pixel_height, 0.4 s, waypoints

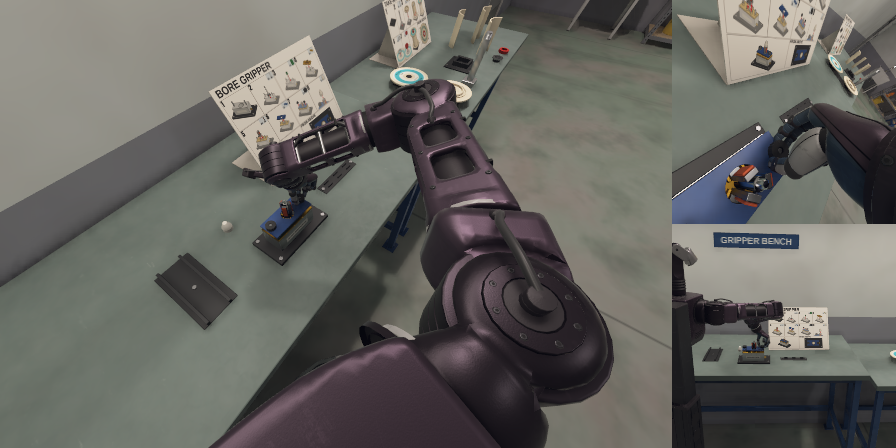R -97 519 437, -3 99 -10, 29 10 95, 19, tips 13 21 104, 21 52 105, 5 54 105, -8 35 48, -18 35 43. Base. Camera 617, 0 83 56, 100 0 0

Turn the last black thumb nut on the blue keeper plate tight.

R298195099500462500505t500496500i500504500m500503500r500500501l500500500 B500500500
